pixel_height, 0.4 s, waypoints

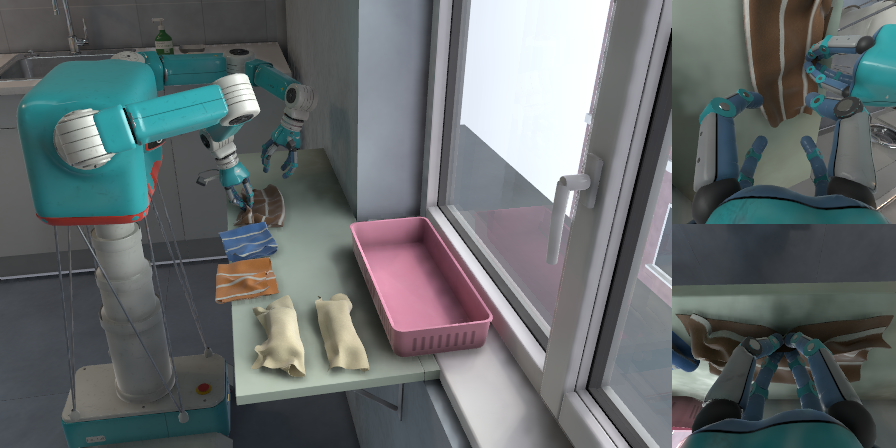R -258 750 1542, 28 96 4, 56 -20 80, 6, tips 0 -10 125, 10 0 126, 0 9 127, -10 0 125. L -177 668 1605, -37 93 -6, -54 -27 -80, 63, tips 0 39 123, 38 0 123, 0 -38 123, -38 0 123. Base. Camera 768, 0 47 88, 100 1 0

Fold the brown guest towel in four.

R245203019500500501494t500533476i461500462m500460461r541500463 L274167100500500500499t500500500i500500500m500500500r499500500 B500500500
